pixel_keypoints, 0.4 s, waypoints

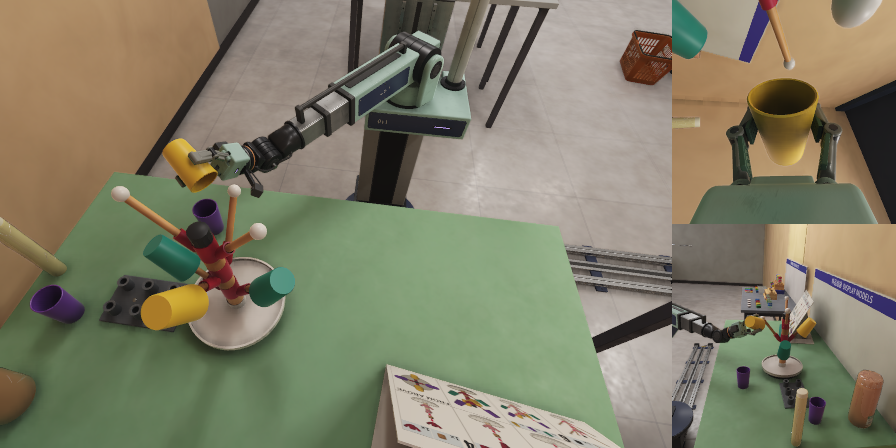R -300 -111 682, -49 30 -82, 62 -54 -57, 61. Base. Camera 815, 2 -58 -82

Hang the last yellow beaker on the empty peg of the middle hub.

R414389469364401440392386460 B500500500
